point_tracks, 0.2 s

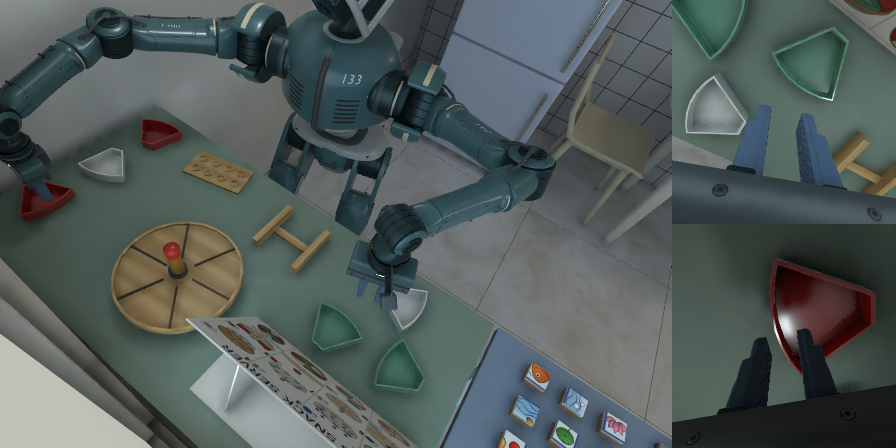R -677 -74 946, -15 59 79, -75 -59 30, 24. L 65 131 782, -15 59 79, -95 -31 5, 24. Base. Camera 870, 14 -59 -79
0: (16.6, 153.1, 0.850)
1: (46.1, 196.3, 0.939)
2: (35.9, 185.4, 0.952)
10: (384.5, 258.6, 0.687)
11: (358.1, 287.9, 0.783)
12: (379.9, 295.3, 0.781)
base: (0.000, 0.000, 0.000)

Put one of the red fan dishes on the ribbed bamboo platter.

0: (16.0, 152.8, 0.850)
1: (45.8, 196.0, 0.938)
2: (35.6, 185.2, 0.952)
10: (384.4, 258.7, 0.687)
11: (358.1, 287.9, 0.783)
12: (379.8, 295.3, 0.781)
